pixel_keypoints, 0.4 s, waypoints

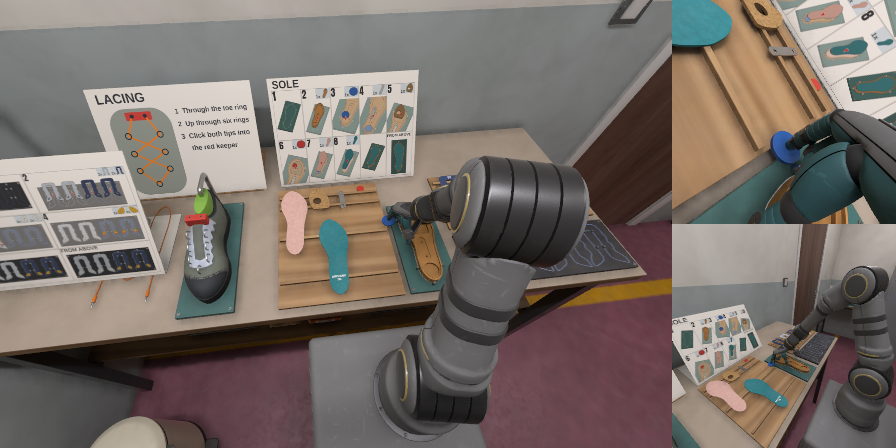R 167 13 760, 3 64 77, -45 -67 58, 55, tips 13 -6 105, 12 86 105, 5 37 62. Base. Camera 647, 0 -59 -80

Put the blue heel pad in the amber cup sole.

R548449516552514511536482517t500500500i501500500m500500500 B500500500
